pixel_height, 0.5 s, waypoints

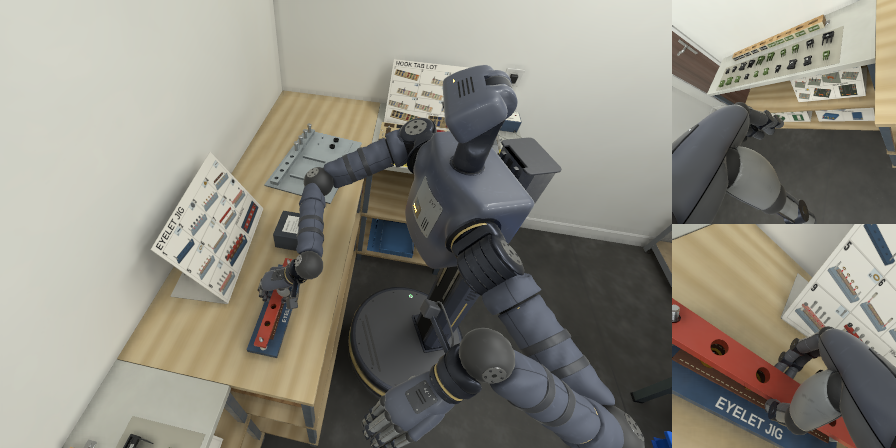R -159 924 494, -1 100 1, -98 -1 19, 28, tips 16 25 124, 24 68 125, 7 68 125, -11 42 56, -22 41 51. L 124 674 141, 0 100 0, 91 0 42, 96, tips 15 12 123, 21 -106 124, 4 -106 125, -13 -107 122, -28 -104 102. Base. Camera 990, 2 76 65, 100 -2 0

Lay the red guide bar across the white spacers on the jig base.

R275297066500500500510t500496500i500506500m500506500r500500500l501500501 L396409316 B500500500
